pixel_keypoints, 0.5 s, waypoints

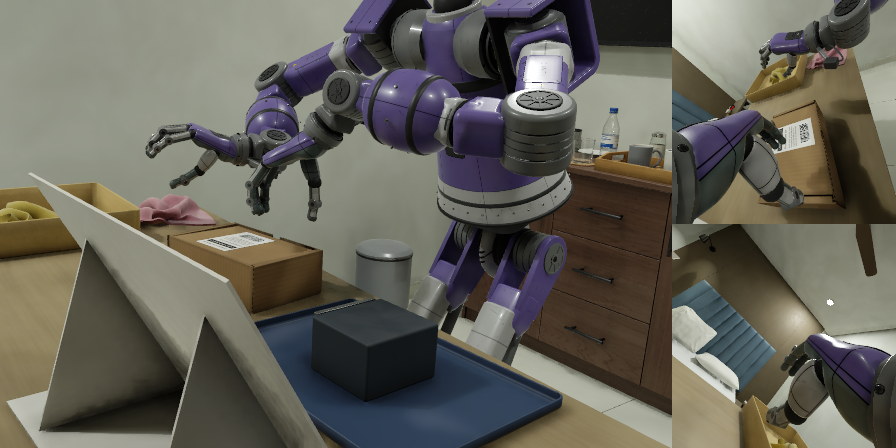R -321 -107 1328, -81 57 -13, -42 -73 -55, 60, tips 15 9 124, 21 84 126, 4 84 125, -12 84 122. L -80 -24 1164, -6 97 24, 93 14 -34, 72, tips 15 -3 124, 21 -90 125, 4 -91 125, -12 -91 121. Base. Camera 417, 4 -97 -25

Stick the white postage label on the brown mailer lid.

R382362500340437499319391501t500500500i500500500m500500500r500500500 L488364408502489420447471404t500500500m501500500r500500500
